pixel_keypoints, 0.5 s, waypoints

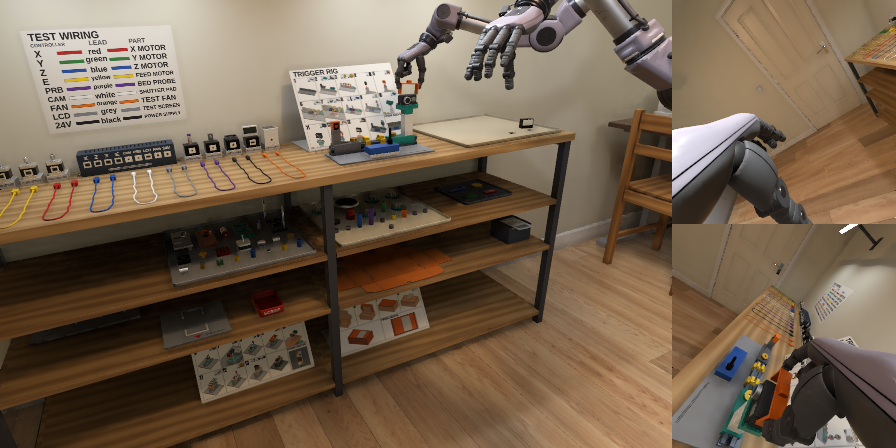R 243 -468 1506, -4 93 38, -97 5 -22, 41, tips 15 9 124, 24 84 126, 5 45 63, -12 43 55, -28 40 51. L 297 -276 850, -12 97 21, 79 -3 62, 96, tips 15 12 123, 26 -105 124, 5 -106 125, -16 -106 122, -40 -102 103. Base. Camera 1236, -5 -92 -39

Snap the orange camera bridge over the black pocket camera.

R570237499575294499563294502t504530495i498471494m500499501r500499501l500500500 L667182500 B500500500
